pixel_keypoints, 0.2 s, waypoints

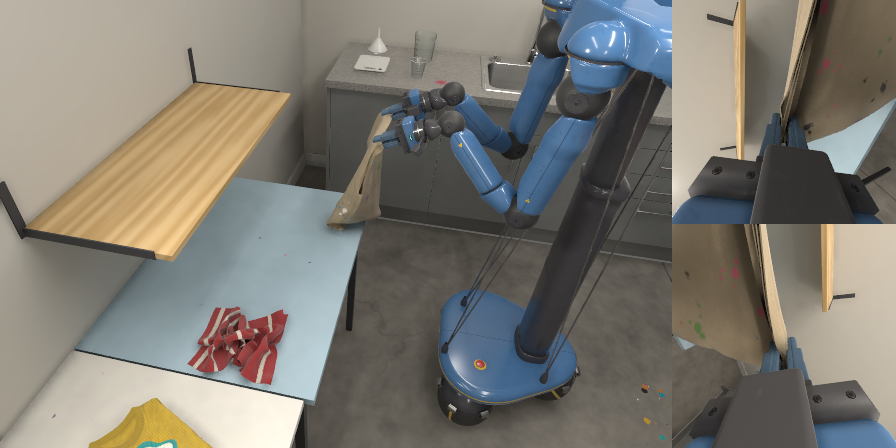R 167 -362 1585, -91 22 35, -39 -76 -52, 12. L 128 -248 1441, -88 15 45, 38 79 48, 12. Base. Camera 1851, 2 -78 -62

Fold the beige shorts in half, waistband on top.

R587319497552339494550331499 L582362496545381495542371497 B462509500
